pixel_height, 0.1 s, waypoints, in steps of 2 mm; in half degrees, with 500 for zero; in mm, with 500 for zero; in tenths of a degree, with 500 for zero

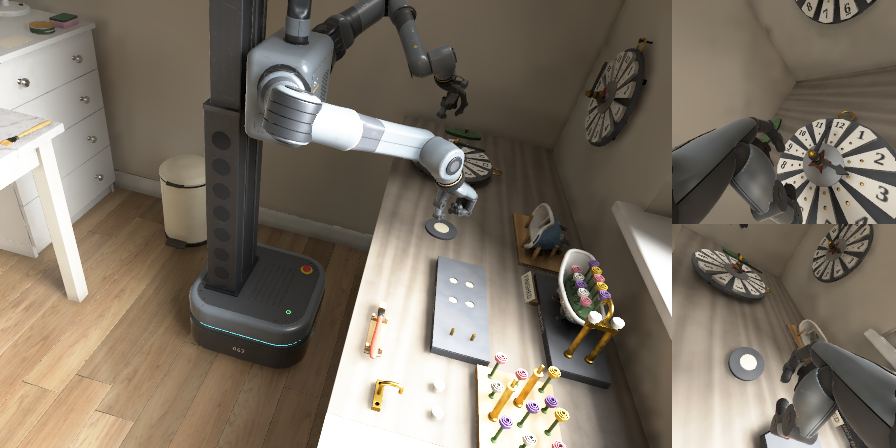R 379 652 951, 0 100 -1, 85 0 52, 11, tips 17 27 108, 26 65 109, 6 44 74, -13 40 67. L 456 587 1426, 1 100 -1, -71 0 -71, 28, tips 18 -15 108, 27 -77 109, 6 -44 74, -13 -40 66. Base. Camera 1530, 9 60 80, 99 -15 0

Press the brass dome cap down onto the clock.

R446216439500500500501t500499500i500500500m500500500r500500500 L445113476500499501501t500501500i500499500m500500499r500500500 B500500500
